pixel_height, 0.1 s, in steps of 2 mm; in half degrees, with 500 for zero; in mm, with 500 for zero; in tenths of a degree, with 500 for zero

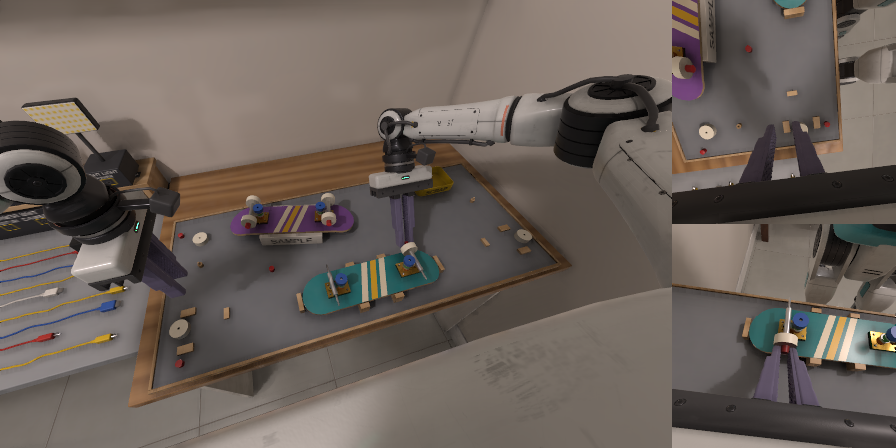R 163 477 325, 15 82 -55, -96 0 -27, 12. L -284 403 186, 0 100 0, 28 0 -96, 26. Base. Camera 1348, 0 79 62, 100 0 0

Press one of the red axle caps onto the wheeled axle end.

R404239436500500500488 L176281473 B500500500
